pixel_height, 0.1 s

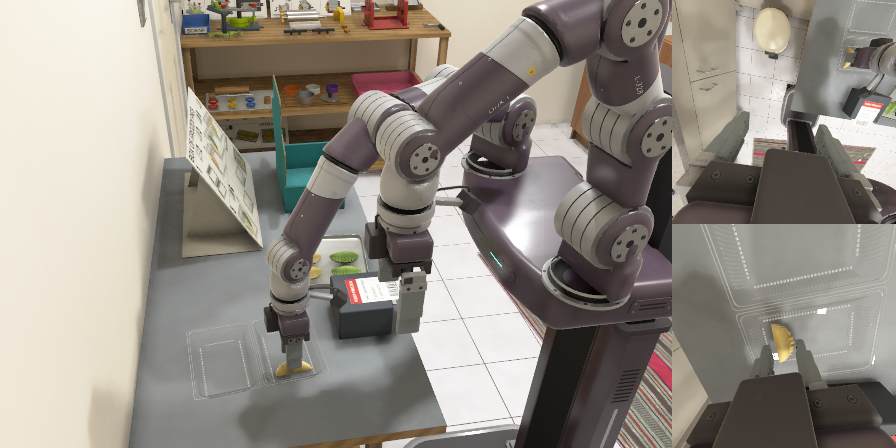R -73 848 827, -1 100 -1, -27 0 96, 33. L 89 535 627, 0 100 0, -16 0 99, 94. Base. Camera 888, 1 56 83, 100 -1 0

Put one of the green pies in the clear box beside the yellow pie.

R291340060500506500500 L397296353500500500500 B500500500
